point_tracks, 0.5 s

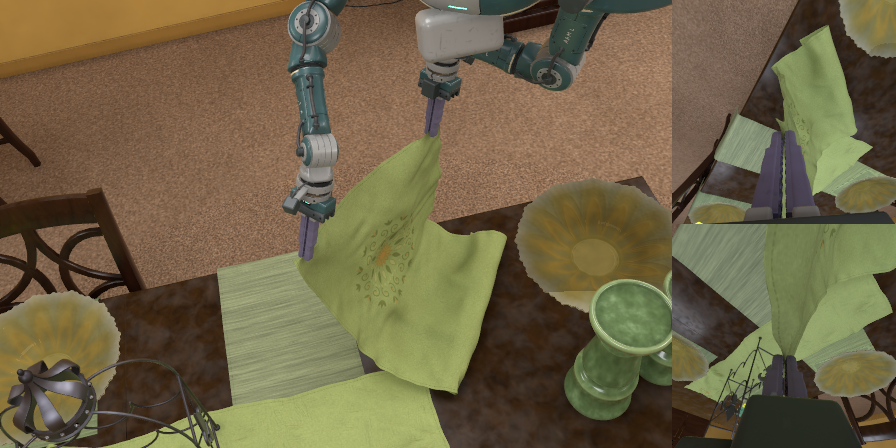R -59 56 1339, -13 82 56, 81 41 -41, 3. L 210 -207 1492, -5 74 67, 72 49 -49, 3. Camera 1510, -12 -58 -80
0: (311.7, 200.6, 1.272)
1: (300.5, 249.1, 1.344)
2: (309.6, 254.0, 1.335)
10: (438.9, 80.4, 1.412)
11: (434.4, 130.8, 1.486)
12: (426.3, 126.5, 1.497)

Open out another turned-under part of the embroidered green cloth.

0: (311.3, 199.6, 1.269)
1: (299.8, 248.0, 1.342)
2: (309.5, 253.3, 1.332)
10: (439.0, 79.2, 1.409)
11: (433.9, 129.4, 1.484)
12: (426.6, 125.5, 1.494)
